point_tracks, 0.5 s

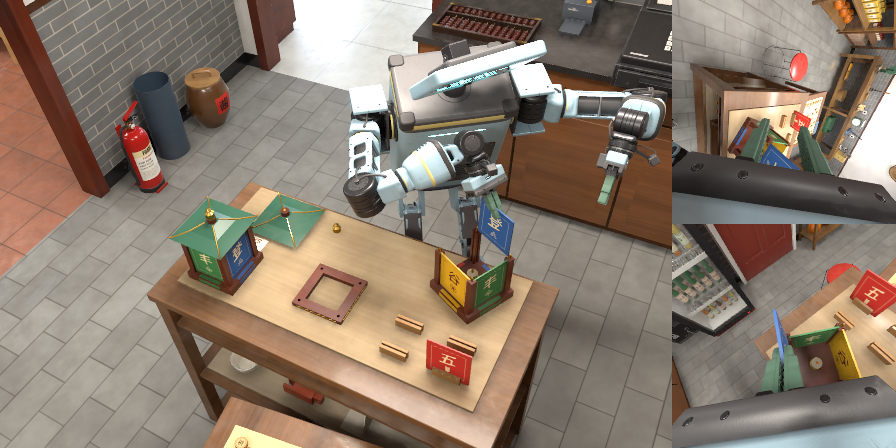R 437 -28 1789, 41 90 17, -84 44 -33, 3. L 702 -65 1734, -30 95 11, -42 -3 -91, 40. Base. Camera 1609, -9 -69 -72
0: (480.2, 172.2, 1.768)
1: (499.8, 210.8, 1.792)
2: (493.4, 214.4, 1.785)
10: (618.2, 154.5, 1.721)
11: (601.9, 197.7, 1.707)
12: (603.1, 199.0, 1.761)
base: (0.000, 0.000, 0.000)

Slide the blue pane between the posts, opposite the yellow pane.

0: (480.0, 174.9, 1.775)
1: (499.1, 213.5, 1.799)
2: (493.6, 216.7, 1.792)
10: (618.2, 154.4, 1.721)
11: (601.9, 197.7, 1.707)
12: (603.1, 199.0, 1.761)
